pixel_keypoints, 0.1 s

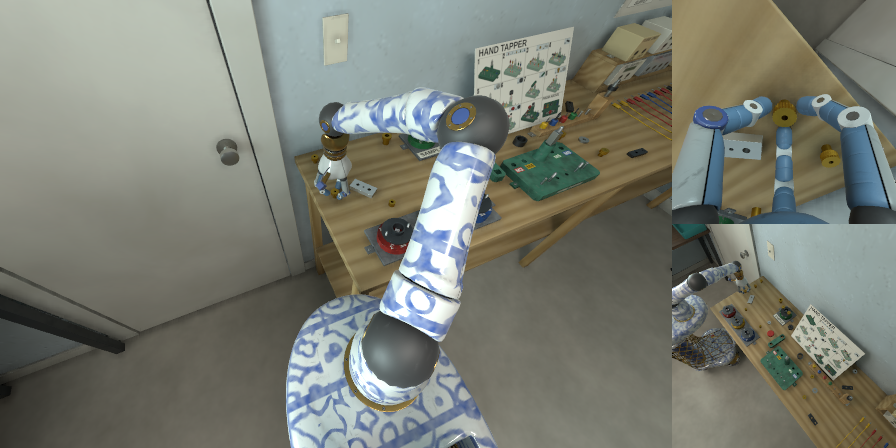R -3 -100 862, 0 56 83, -60 -66 45, 30, tips 0 -22 147, 20 12 147, -20 12 147. Base. Head -22 55. Camera 676, 0 -57 -82

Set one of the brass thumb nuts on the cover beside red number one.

R498406500502456502494443498t500505500i496497500m504497500 B500500500
